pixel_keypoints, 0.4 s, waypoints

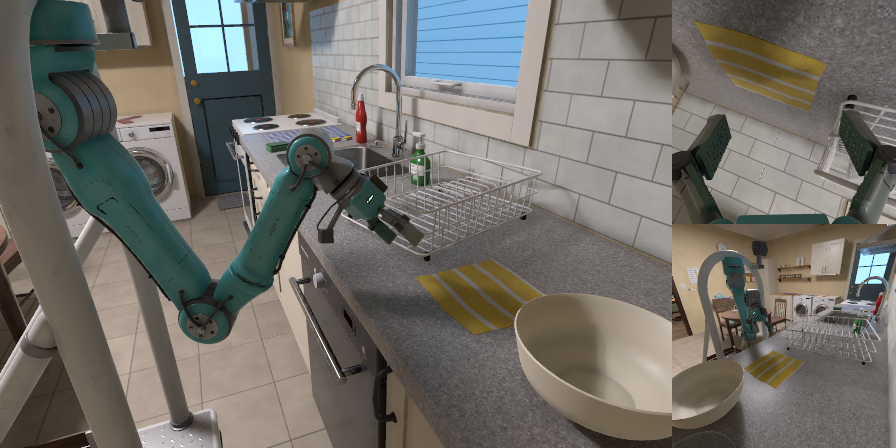R 126 30 734, 73 65 22, -30 2 95, 93. Camera 1339, -4 -91 -41

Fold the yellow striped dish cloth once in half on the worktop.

R564507511602564619589551515
